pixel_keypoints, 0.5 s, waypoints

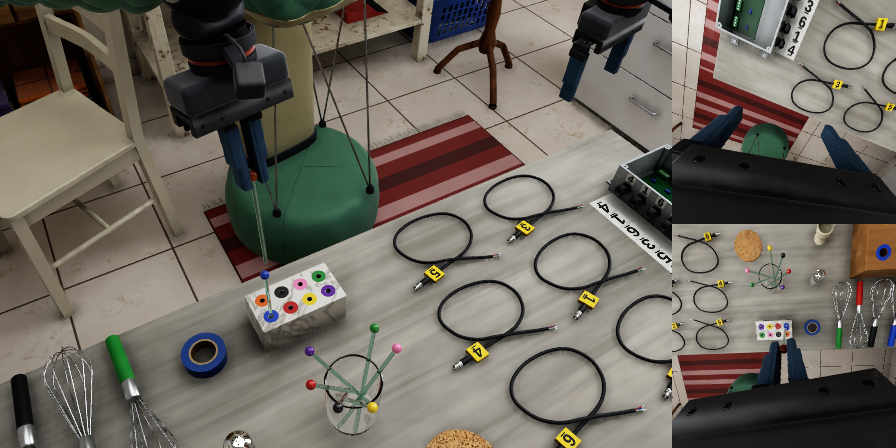R -90 -53 617, 12 80 59, -78 45 -44, 10. L 403 -231 920, 0 67 74, -78 47 -42, 110. Camera 739, 0 -67 -74

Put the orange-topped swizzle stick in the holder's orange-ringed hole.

R380347616410476603397487612 L780175499727305500776261500
